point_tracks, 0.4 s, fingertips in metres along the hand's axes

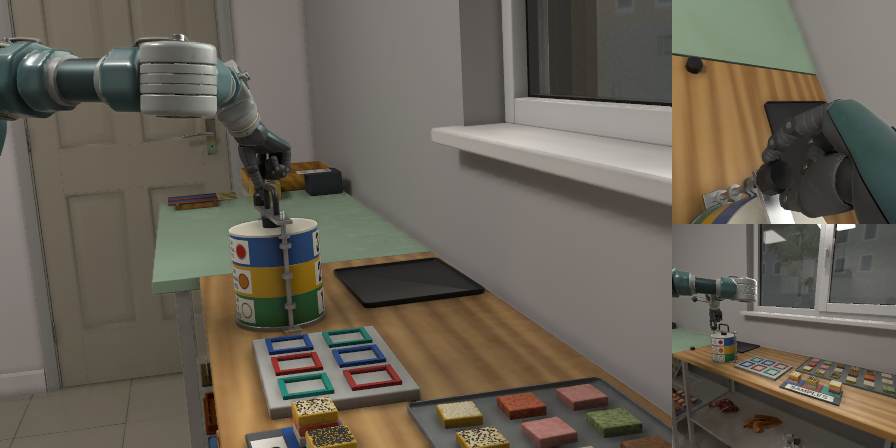R -134 -55 1548, 7 98 19, 49 -20 85, 3, tips -2 34 124, 30 59 125, 7 45 69, -10 41 63, -22 41 56. Base. Camera 1272, -7 -98 -18
0: (255.0, 125.5, 1.525)
1: (257.0, 193.4, 1.538)
2: (264.3, 191.3, 1.557)
3 thumb: (-0.002, 0.034, 0.124)
4 index: (0.030, 0.059, 0.125)
5 middle: (0.007, 0.045, 0.069)
6 ring: (-0.010, 0.041, 0.063)
7 little: (-0.022, 0.041, 0.056)
base: (0.000, 0.000, 0.000)

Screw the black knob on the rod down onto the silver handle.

0: (254.9, 125.4, 1.525)
1: (257.4, 193.2, 1.539)
2: (263.7, 191.3, 1.556)
3 thumb: (0.012, 0.040, 0.123)
4 index: (0.023, 0.053, 0.122)
5 middle: (0.007, 0.045, 0.068)
6 ring: (-0.010, 0.041, 0.062)
